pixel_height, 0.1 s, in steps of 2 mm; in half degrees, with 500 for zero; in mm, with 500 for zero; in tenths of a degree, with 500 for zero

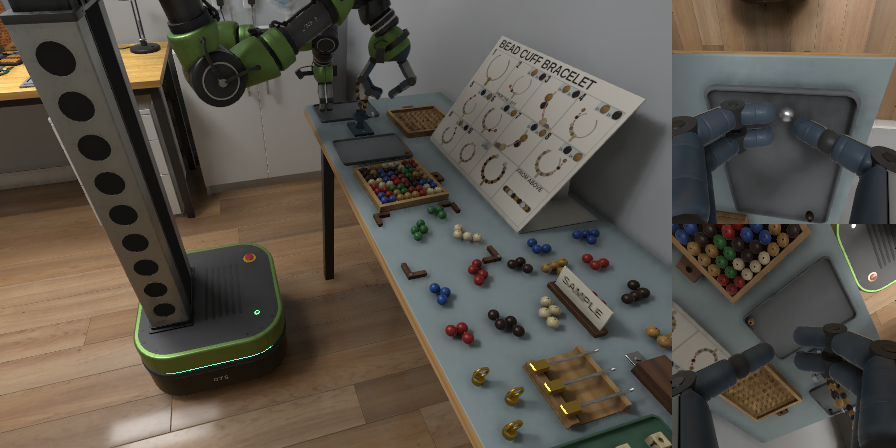R 116 345 894, -1 100 1, -97 -1 26, 15, tips 0 -16 129, 12 15 131, -12 15 130. L -35 495 1176, 2 99 -12, -18 12 98, 14, tips 0 16 130, 12 -15 130, -12 -15 131. Base. Camera 1308, 0 63 77, 100 0 0

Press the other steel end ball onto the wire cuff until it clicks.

R383097481500500500499t500501500i500500500m500500500 L323110404t500500500i500500500m500500500 B500500500
